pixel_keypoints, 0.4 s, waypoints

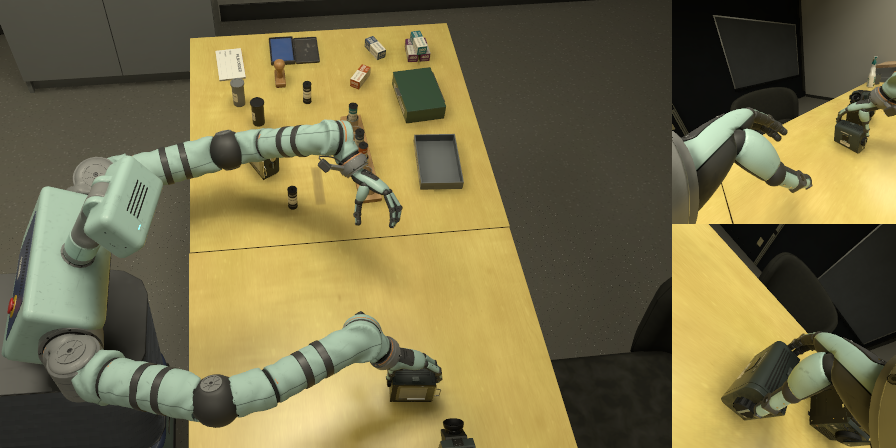R 152 311 1568, 4 62 78, 100 -2 -4, 81, tips 12 -2 106, 17 95 99, 3 94 104. L 85 -5 1646, -1 98 19, -96 -6 28, 62, tips 13 -2 105, 17 -76 106, 3 -76 105. Camera 2258, 2 -60 -80

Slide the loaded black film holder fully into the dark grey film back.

R576677502552717504596724500t500518502i500495502m501484503 L539412500519493501559497500t500500500i500500500m500500500
